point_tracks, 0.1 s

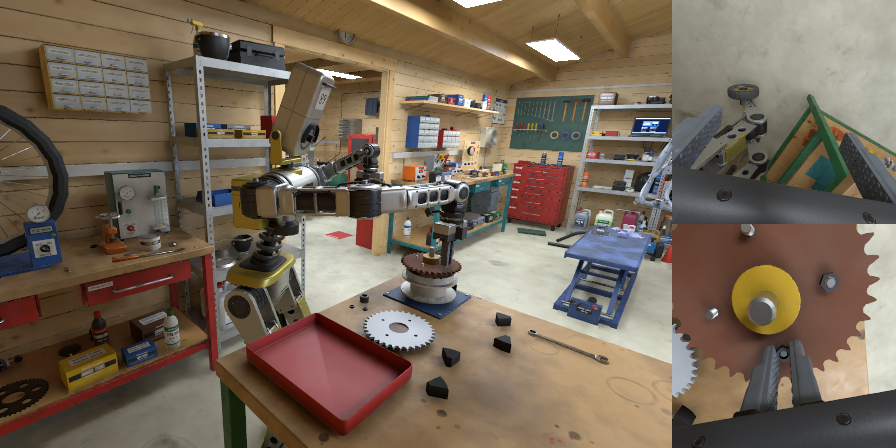R 328 109 1040, -3 97 26, 72 -16 68, 12. L 144 -110 1550, -3 97 26, 89 14 -43, 110. Base. Camera 500, 3 -97 -26
0: (450.2, 220.6, 1.009)
1: (442.9, 261.0, 1.029)
2: (448.3, 258.5, 1.051)
10: (369.2, 170.8, 1.519)
11: (381.6, 199.7, 1.522)
12: (354.2, 196.4, 1.577)
base: (0.000, 0.000, 0.000)

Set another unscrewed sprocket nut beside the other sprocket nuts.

0: (450.4, 218.8, 1.008)
1: (445.0, 259.0, 1.030)
2: (446.6, 257.0, 1.047)
10: (369.1, 170.8, 1.519)
11: (381.5, 199.8, 1.522)
12: (354.1, 196.5, 1.577)
